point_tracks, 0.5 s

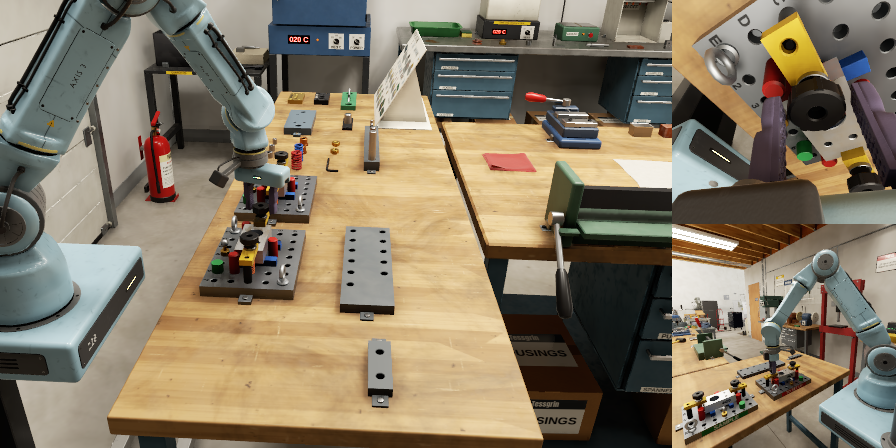R -171 -42 1200, -2 89 45, 94 18 -30, 41. Base. Camera 600, 2 -89 -45
0: (248.8, 146.7, 1.146)
1: (238.1, 200.2, 1.209)
2: (264.8, 205.1, 1.191)
base: (0.000, 0.000, 0.000)

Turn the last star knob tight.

0: (249.2, 150.5, 1.126)
1: (239.7, 211.6, 1.162)
2: (263.8, 202.6, 1.201)
